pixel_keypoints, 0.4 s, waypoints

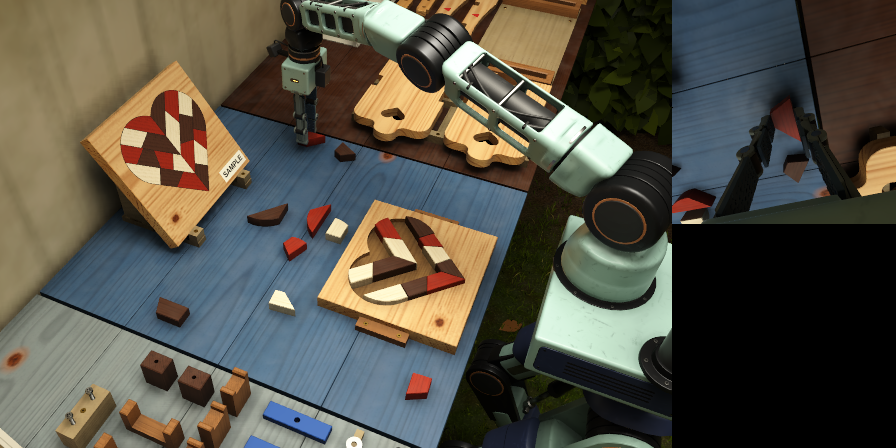R -65 -207 1456, -1 71 71, 39 -65 65, 31. Base. Camera 1735, 1 -70 -71

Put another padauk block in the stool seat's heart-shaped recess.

R480286458476367462486350459 B500500500
